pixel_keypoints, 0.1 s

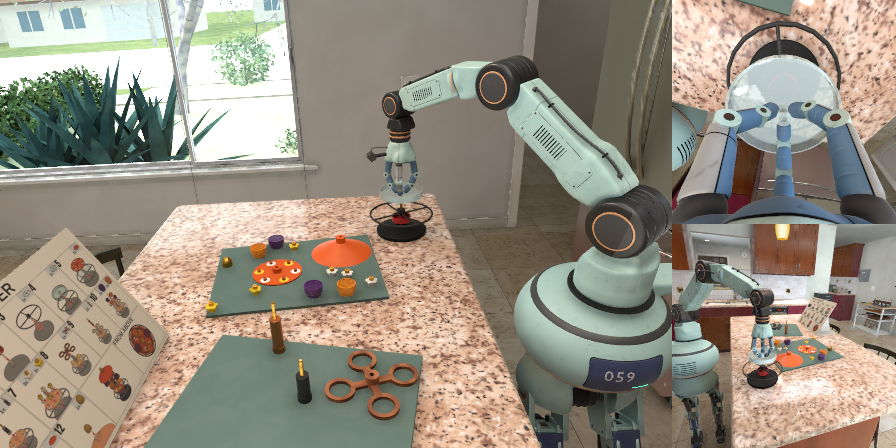R 191 -102 1467, 6 91 41, 20 -42 89, 14, tips 0 -15 145, 13 7 145, -13 7 145. Base. Camera 1590, -6 -91 -42

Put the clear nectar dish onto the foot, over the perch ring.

R563391501563451506564448497t500514493i483490489m516489490 B500500500
